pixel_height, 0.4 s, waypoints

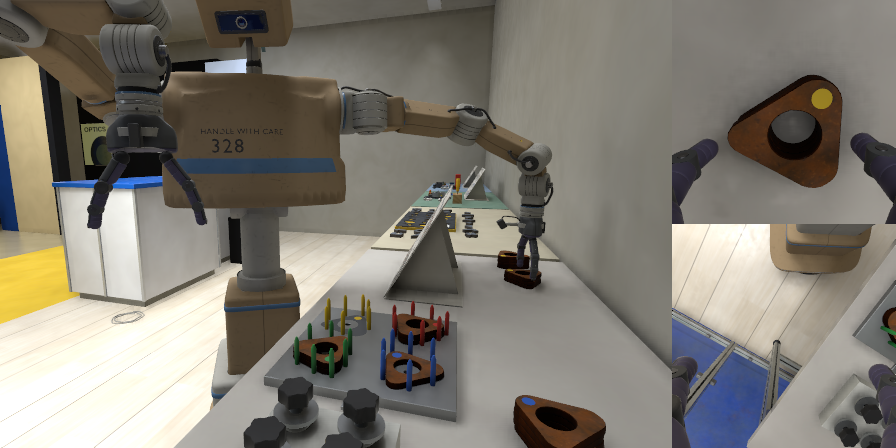R -279 86 563, 0 100 0, 98 0 21, 126, tips 0 -74 146, 0 74 147. L 535 305 1036, -1 100 0, 18 0 98, 101, tips 0 59 146, 0 -59 147. Base. Camera 352, 0 17 99, 100 0 0

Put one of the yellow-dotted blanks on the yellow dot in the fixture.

R148217267500500500500i500500500 L525272032500499500473t500489500i500512500 B500500500
